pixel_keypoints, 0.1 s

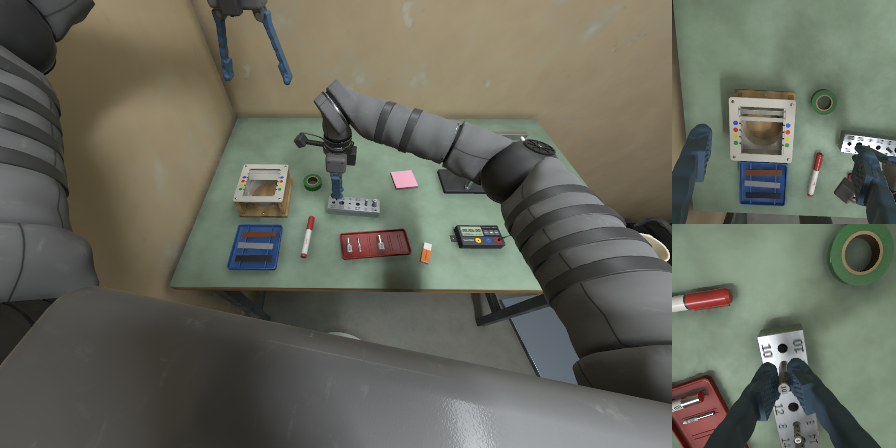R 4 -95 667, 0 54 84, 10 -84 54, 8. L -178 -339 523, 0 54 84, 99 11 -7, 124. Camera 593, 0 -54 -84

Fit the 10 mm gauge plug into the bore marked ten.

R496408518496457520497449512 L403172500
